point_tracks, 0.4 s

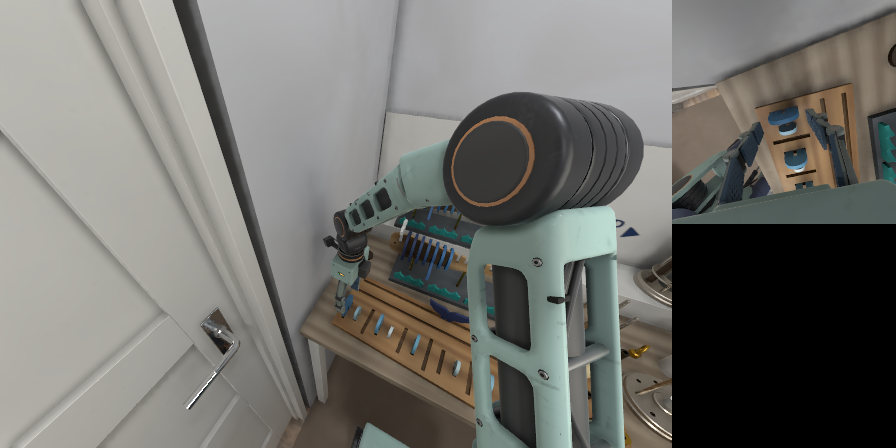R 36 211 691, 0 77 64, 52 -55 66, 76. Base. Camera 699, 0 -77 -64
0: (348.9, 268.3, 0.614)
1: (339.1, 307.1, 0.660)
2: (354.9, 282.8, 0.723)
base: (0.000, 0.000, 0.000)

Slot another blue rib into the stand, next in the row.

0: (347.6, 278.7, 0.643)
1: (340.1, 312.2, 0.696)
2: (351.9, 293.7, 0.744)
